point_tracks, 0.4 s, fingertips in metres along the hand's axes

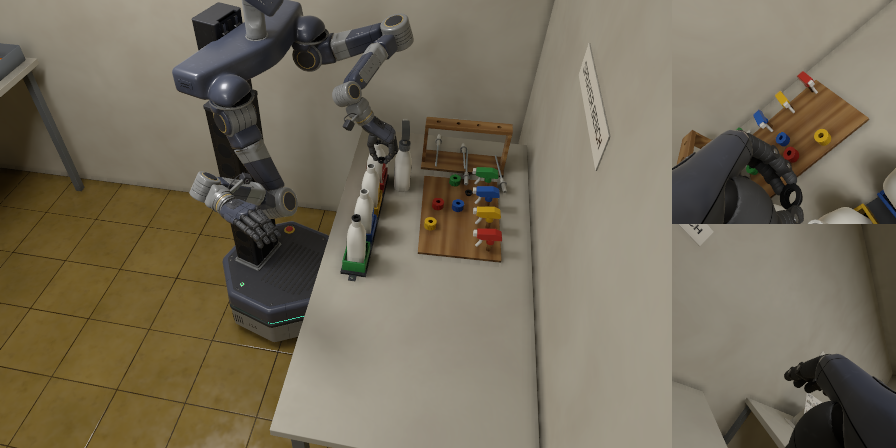R -175 39 1413, 56 83 7, 44 -23 -87, 96, tips 15 -12 123, 21 106 124, 4 106 125, -13 107 122, -28 104 102. L 145 -210 1762, 3 71 70, -97 -15 19, 18, tips 16 -29 124, 24 -62 125, 6 -61 125, -10 -43 56, -22 -42 51. Base. Camera 1331, -3 -71 -71
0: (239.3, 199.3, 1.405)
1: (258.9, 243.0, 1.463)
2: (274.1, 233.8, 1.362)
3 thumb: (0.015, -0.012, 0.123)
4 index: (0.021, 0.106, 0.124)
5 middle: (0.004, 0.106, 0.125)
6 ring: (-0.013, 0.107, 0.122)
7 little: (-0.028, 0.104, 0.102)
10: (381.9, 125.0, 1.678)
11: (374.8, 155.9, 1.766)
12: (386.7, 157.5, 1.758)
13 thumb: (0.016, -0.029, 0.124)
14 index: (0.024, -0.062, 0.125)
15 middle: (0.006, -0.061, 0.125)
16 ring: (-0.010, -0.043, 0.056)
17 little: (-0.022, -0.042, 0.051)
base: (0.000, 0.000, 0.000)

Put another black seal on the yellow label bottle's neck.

0: (239.3, 199.6, 1.405)
1: (258.9, 243.3, 1.463)
2: (274.0, 234.1, 1.362)
10: (370.9, 123.2, 1.687)
11: (366.7, 154.2, 1.774)
12: (373.8, 155.2, 1.769)
13 thumb: (0.016, -0.040, 0.121)
14 index: (0.023, -0.055, 0.123)
15 middle: (0.006, -0.057, 0.123)
16 ring: (-0.011, -0.043, 0.056)
17 little: (-0.021, -0.041, 0.051)
